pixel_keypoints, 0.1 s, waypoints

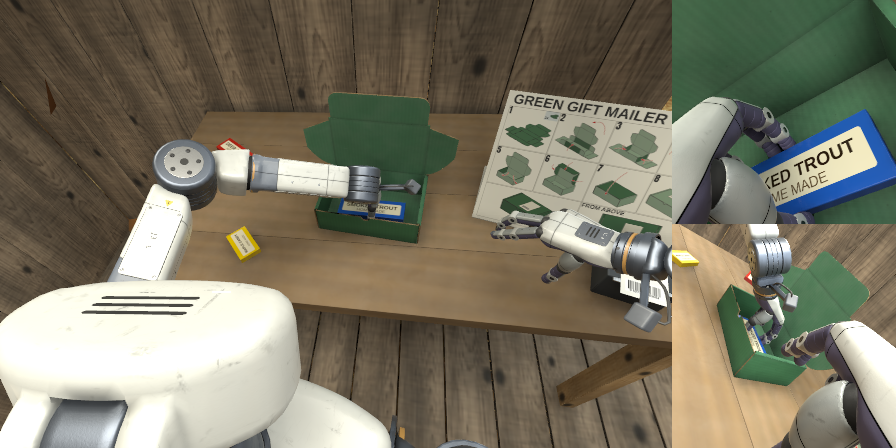R 326 52 612, -21 33 92, -69 -71 10, 96, tips 15 -10 124, 24 103 125, 6 103 125, -10 40 66, -22 40 59. L 94 -44 914, 9 60 80, -9 80 -59, 53, tips 14 -11 124, 25 -78 126, 7 -81 125, -10 -43 56, -22 -42 51. Base. Camera 1533, -10 -60 -80

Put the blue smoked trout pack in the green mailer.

R743510501710578499660508501t500500500i500499500m500500500r500500500l500500500 L534426504534488509535462499t501486499i500506499m500507499r500500500l500500500 B500500500
